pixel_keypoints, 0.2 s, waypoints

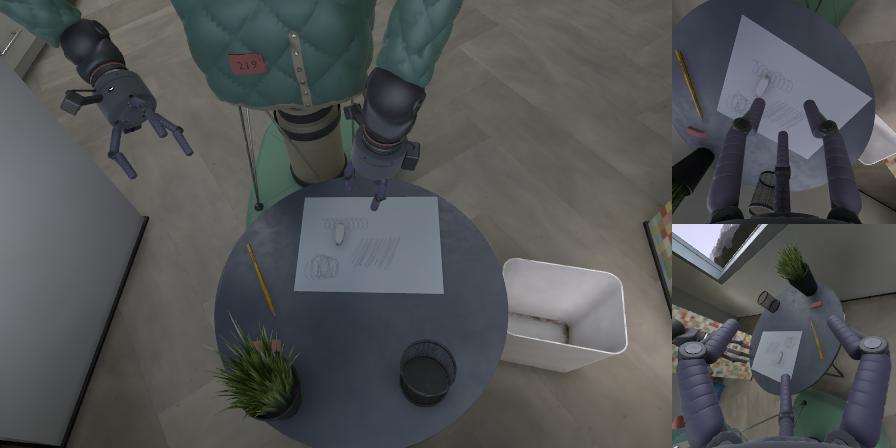R -276 -108 715, 58 80 -14, -81 59 -2, 102. L 57 -61 808, -9 48 87, 61 -67 43, 52. Camera 1259, -10 -52 -85

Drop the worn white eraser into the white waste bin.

R290313499 L514398547527456523501481535
